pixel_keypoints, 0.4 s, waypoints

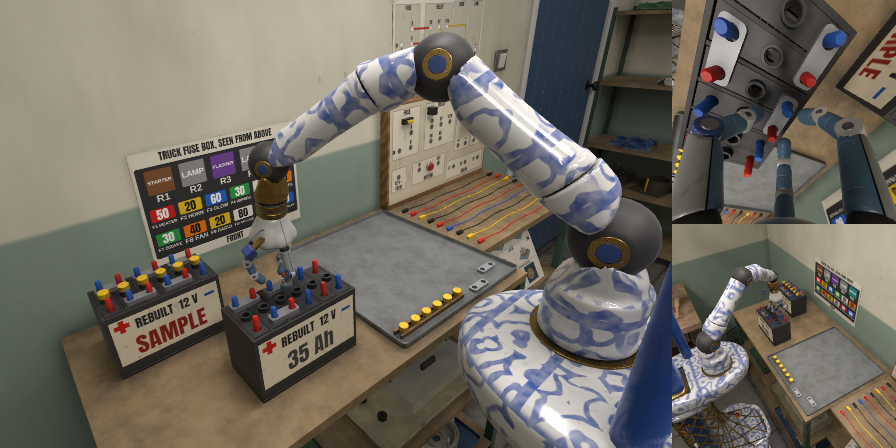R -126 109 870, -3 87 49, -64 -39 66, 42, tips 0 -34 147, 23 14 147, -23 14 146. Base. Camera 666, -4 -89 -45

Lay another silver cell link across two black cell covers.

R431483494445571489431554487t500505500i501500500m500500500 B500500500
